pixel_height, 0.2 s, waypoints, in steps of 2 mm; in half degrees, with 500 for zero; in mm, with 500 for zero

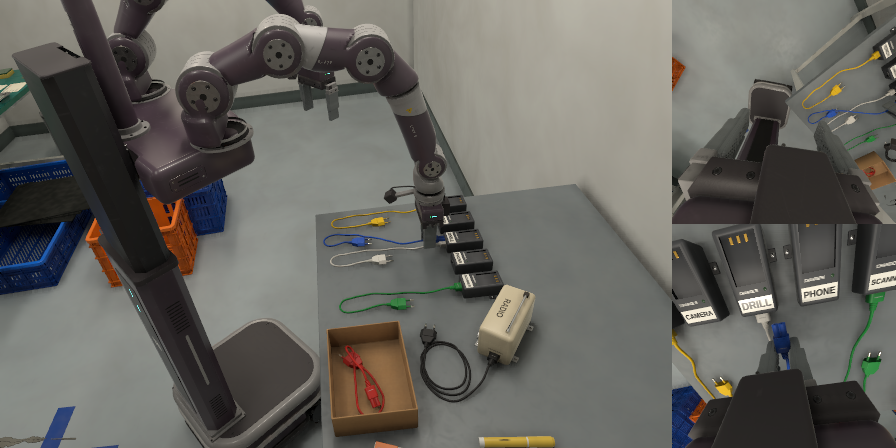R 143 770 914, 0 100 1, 6 1 -100, 19. L -100 534 1204, 0 100 0, 67 0 -74, 94. Camera 1605, -7 61 79, 99 11 0

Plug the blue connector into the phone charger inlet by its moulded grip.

R430253410499501500481 L320109535
